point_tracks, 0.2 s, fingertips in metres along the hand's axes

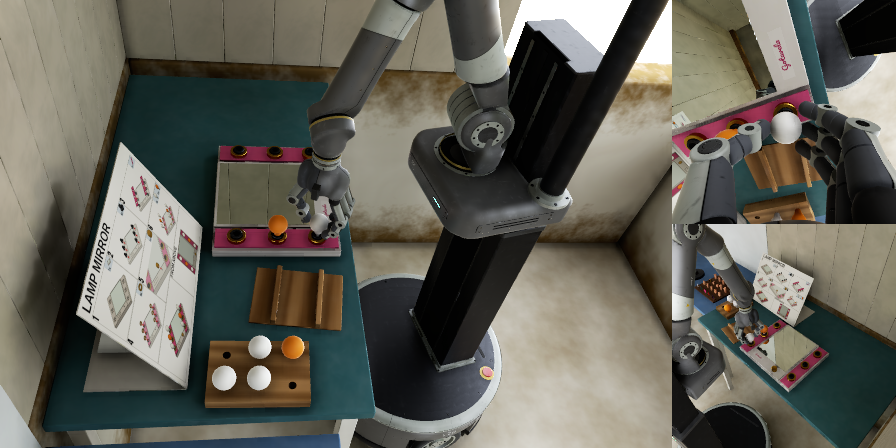R -40 -12 1353, -11 68 73, 95 29 -13, 40, tips 0 -30 175, 30 27 178, 0 34 178, -30 28 177. Base. Camera 1923, 11 -67 -73
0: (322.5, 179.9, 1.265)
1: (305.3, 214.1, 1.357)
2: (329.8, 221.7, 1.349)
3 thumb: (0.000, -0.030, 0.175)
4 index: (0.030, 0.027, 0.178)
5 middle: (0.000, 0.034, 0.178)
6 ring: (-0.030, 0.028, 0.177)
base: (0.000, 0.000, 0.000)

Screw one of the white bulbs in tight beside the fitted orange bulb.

0: (323.0, 179.7, 1.266)
1: (311.2, 212.0, 1.363)
2: (324.8, 223.3, 1.344)
3 thumb: (0.000, -0.022, 0.173)
4 index: (0.030, 0.023, 0.177)
5 middle: (0.000, 0.029, 0.177)
6 ring: (-0.030, 0.025, 0.176)
